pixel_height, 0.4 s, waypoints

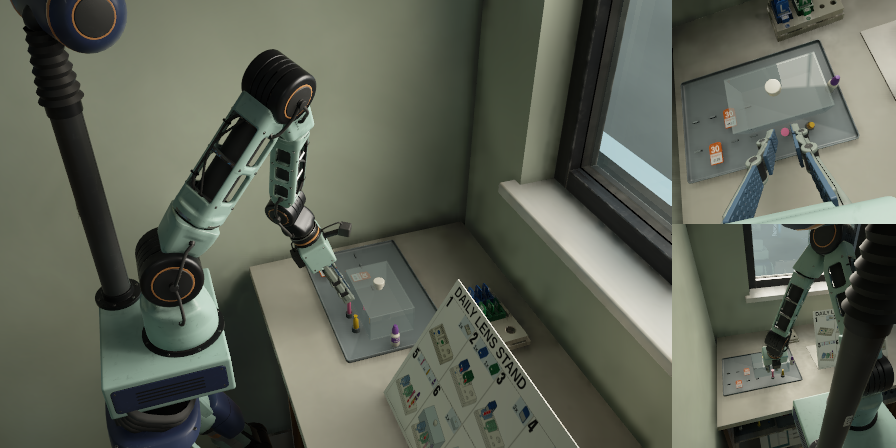R -24 1023 1192, 39 91 11, 27 0 -96, 26. Base. Camera 1110, -2 58 82, 100 4 0

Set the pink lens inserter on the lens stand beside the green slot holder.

R343304043500499500500 B500500500
